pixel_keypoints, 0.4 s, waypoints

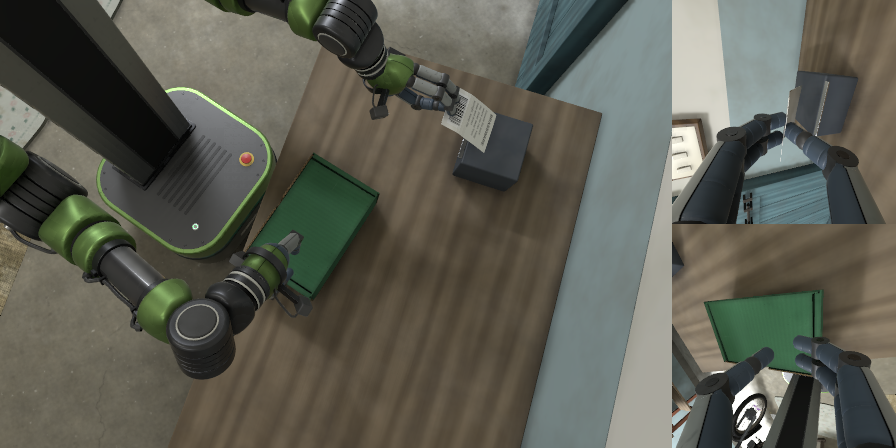R -79 59 786, 20 -9 98, -51 84 18, 21, tips 0 -20 145, 12 18 146, -12 19 147. L 191 -204 824, 90 36 26, -31 9 95, 0, tips 0 8 145, 12 -5 147, -12 -6 146. Base. Camera 929, -1 -21 -98

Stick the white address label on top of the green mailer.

R425573500458535500444570501t500501500i500500500m500500500 L485349467544406468548404467t500494498i500506497m500504498 B500500500
